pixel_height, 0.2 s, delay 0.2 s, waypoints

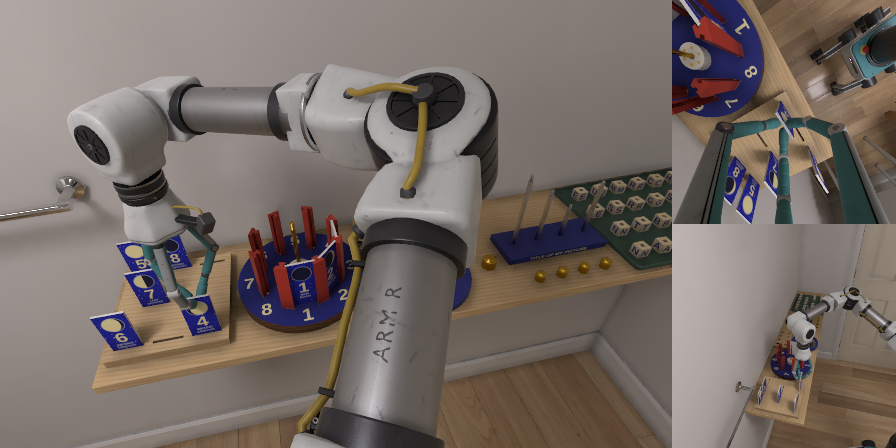R -264 486 423, 0 100 0, -76 0 -65, 7, tips 0 -12 199, 9 5 200, -7 3 200. Base. Camera 592, -4 64 77, 100 7 0

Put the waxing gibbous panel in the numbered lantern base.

R180270166500499500514t500522491i473484486m525487487 B500500500
